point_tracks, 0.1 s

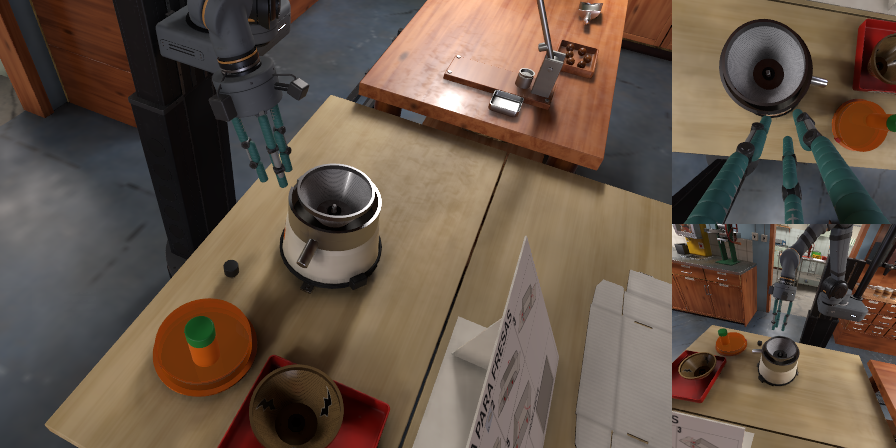R -106 -93 918, 21 76 61, 40 51 -76, 40. Camera 835, 7 -67 -74
0: (256.0, 112.1, 0.844)
1: (271.0, 164.6, 0.941)
2: (281.4, 179.0, 0.895)

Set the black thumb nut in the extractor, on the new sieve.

0: (239.5, 137.0, 0.840)
1: (245.1, 187.2, 0.938)
2: (267.7, 200.5, 0.899)
